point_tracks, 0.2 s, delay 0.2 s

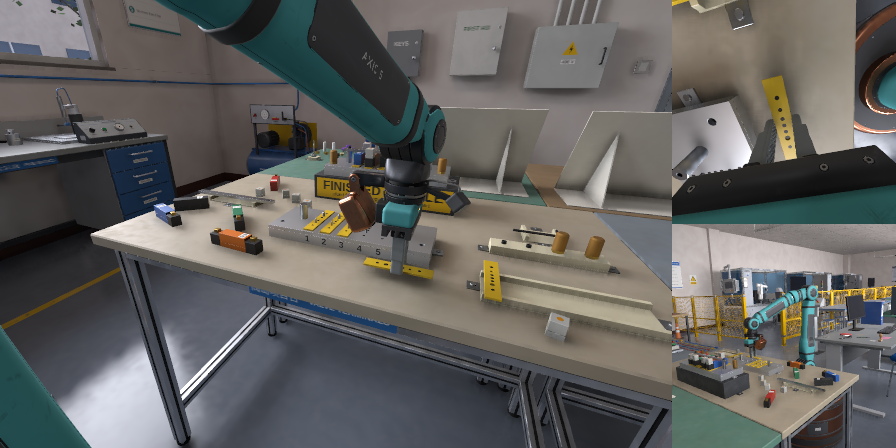R 113 70 550, 0 92 40, -38 37 -85, 23. Base. Camera 1107, 1 -92 -39
0: (404.0, 198.3, 0.502)
1: (400.2, 256.4, 0.568)
2: (395.3, 267.6, 0.532)
base: (0.000, 0.000, 0.000)

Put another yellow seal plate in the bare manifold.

0: (400.7, 162.2, 0.501)
1: (396.9, 227.3, 0.555)
2: (392.5, 231.2, 0.540)
